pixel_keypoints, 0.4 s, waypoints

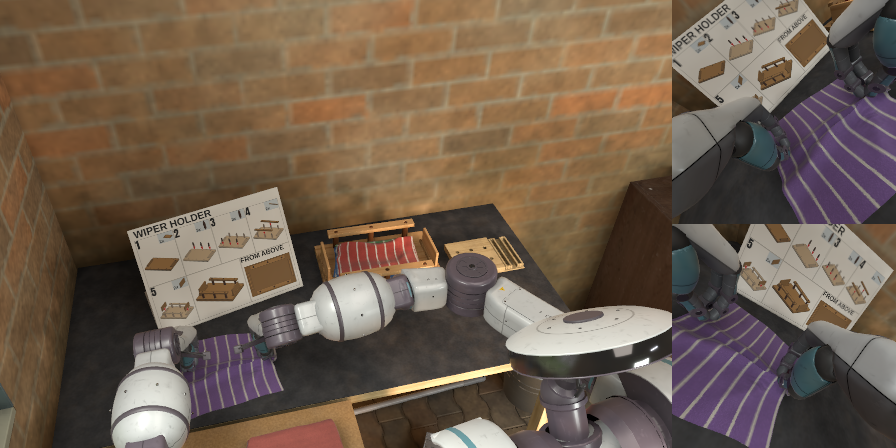R -182 331 1533, 0 77 63, -35 -59 72, 0, tips 22 56 150, 29 70 153, 6 61 152. L -365 358 1505, 1 77 64, 8 64 -76, 0, tips 23 -61 150, 30 -77 153, 6 -61 152. Base. Camera 1261, -1 -77 -63

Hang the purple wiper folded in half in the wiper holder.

R424645500t501507497i500492497m500500500 L346665497353731482356692512t498543504i501479502m500463503 B500500500
